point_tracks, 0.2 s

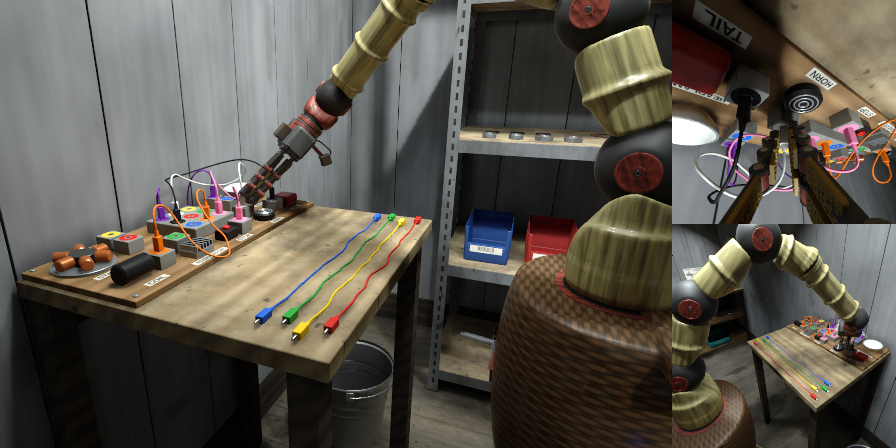R -189 -73 994, -67 75 2, 29 29 -91, 11. Base. Camera 310, 0 -95 -31
0: (286.2, 150.1, 0.992)
1: (249.6, 189.0, 1.008)
2: (251.3, 192.0, 0.980)
base: (0.000, 0.000, 0.000)

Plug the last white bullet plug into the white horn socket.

0: (285.8, 150.1, 0.991)
1: (249.0, 188.4, 1.013)
2: (251.2, 192.5, 0.975)
